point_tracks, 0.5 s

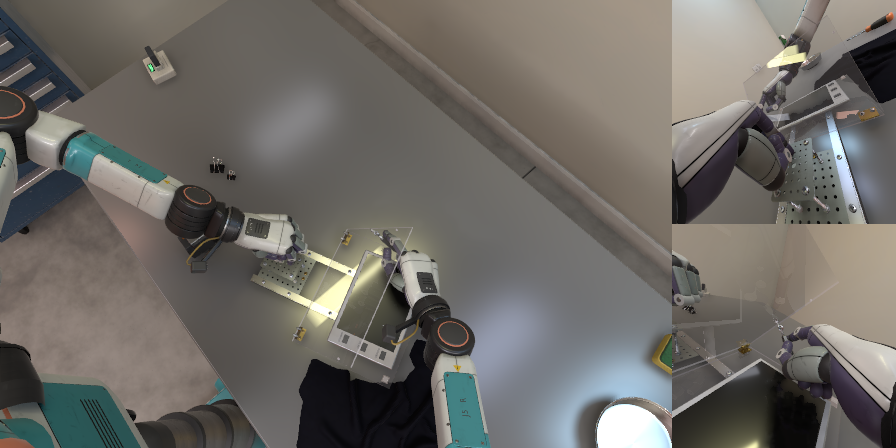R 104 84 869, -38 -4 92, 11 -99 1, 0, tips 33 78 94, 28 111 115, 5 29 74, -8 26 69, -19 29 65. L -82 71 858, 39 44 81, -91 6 41, 0, tips 21 -44 80, 20 -40 115, 6 -36 87, -9 -31 78, -20 -32 71. Camera 886, -8 -36 -93
0: (421.1, 273.8, 0.758)
1: (386.8, 270.2, 0.869)
2: (387.8, 260.2, 0.869)
3: (0.033, 0.078, 0.094)
4: (0.028, 0.111, 0.115)
5: (0.005, 0.029, 0.074)
6: (-0.008, 0.026, 0.069)
7: (-0.019, 0.029, 0.065)
10: (261.3, 233.1, 0.761)
11: (289.2, 259.2, 0.862)
12: (298.0, 258.9, 0.854)
13: (0.021, -0.044, 0.080)
14: (0.020, -0.040, 0.115)
15: (0.006, -0.036, 0.087)
16: (-0.009, -0.031, 0.078)
17: (-0.020, -0.032, 0.071)

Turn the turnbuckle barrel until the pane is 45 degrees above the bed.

0: (421.3, 277.5, 0.754)
1: (386.9, 273.4, 0.865)
2: (388.0, 263.4, 0.865)
4: (0.031, 0.110, 0.116)
6: (-0.009, 0.026, 0.069)
7: (-0.019, 0.029, 0.064)
10: (262.7, 234.1, 0.770)
11: (289.6, 259.6, 0.871)
12: (298.5, 259.3, 0.863)
13: (0.021, -0.045, 0.080)
14: (0.018, -0.046, 0.118)
15: (0.007, -0.037, 0.087)
17: (-0.019, -0.032, 0.072)
